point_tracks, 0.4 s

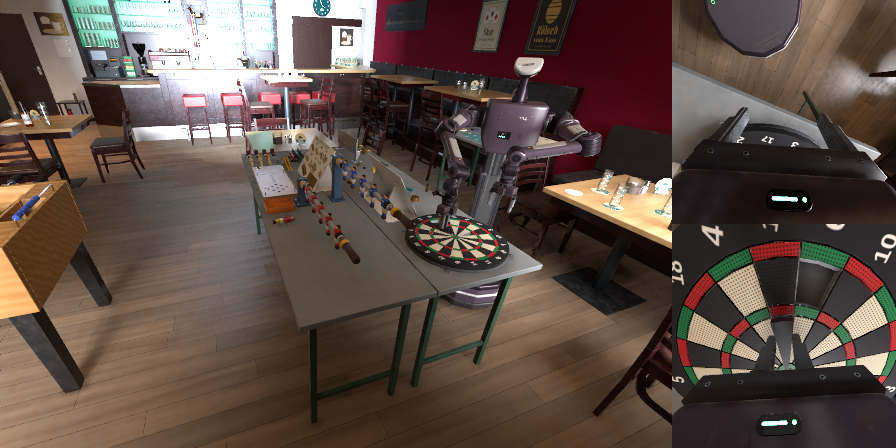R 545 6 1603, -2 87 49, 79 -29 54, 23. L 868 -95 1683, -3 87 49, 64 39 -66, 100. Base. Camera 852, 2 -87 -50
0: (447.2, 202.8, 1.543)
1: (439.9, 225.3, 1.591)
2: (445.0, 222.9, 1.614)
10: (504.7, 184.2, 1.624)
11: (509.5, 209.3, 1.644)
12: (487.3, 201.3, 1.723)
base: (0.000, 0.000, 0.000)

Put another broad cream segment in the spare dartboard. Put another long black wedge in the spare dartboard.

0: (446.5, 206.0, 1.551)
1: (440.6, 227.6, 1.605)
2: (443.0, 226.5, 1.616)
10: (504.6, 184.3, 1.624)
11: (509.4, 209.3, 1.644)
12: (487.3, 201.3, 1.723)
